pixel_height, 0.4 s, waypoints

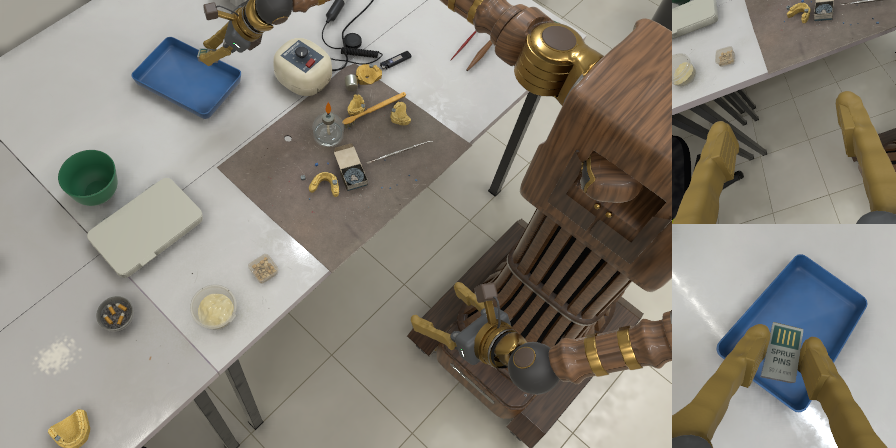R -259 1122 1017, -71 70 6, 11 3 99, 25. L 184 1063 410, -50 57 65, 79 0 61, 80. Camera 1272, 1 88 47, 100 -1 0

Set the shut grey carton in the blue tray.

R202065073503518499497 L440307208500500500500
